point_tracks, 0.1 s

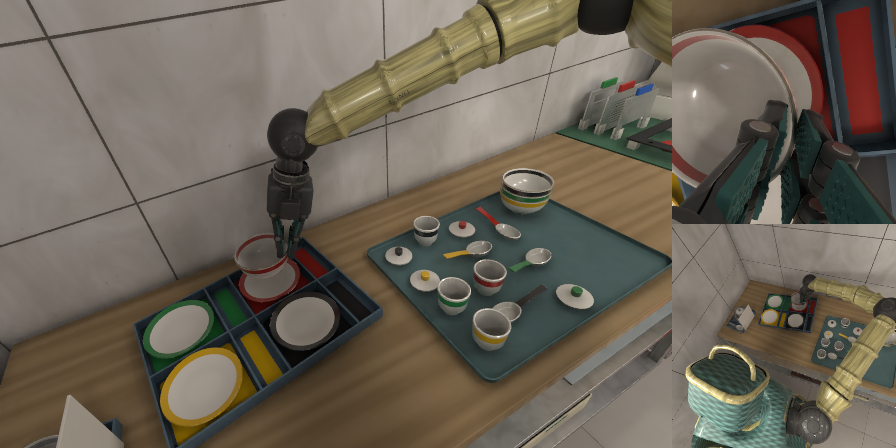R -102 41 712, -14 81 57, 98 4 18, 9. Base. Camera 559, -11 -80 -59
0: (288.1, 192.7, 0.643)
1: (277.4, 243.2, 0.709)
2: (291.8, 243.6, 0.714)
base: (0.000, 0.000, 0.000)

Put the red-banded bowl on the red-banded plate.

0: (289.5, 195.6, 0.649)
1: (280.7, 245.4, 0.716)
2: (290.7, 245.7, 0.719)
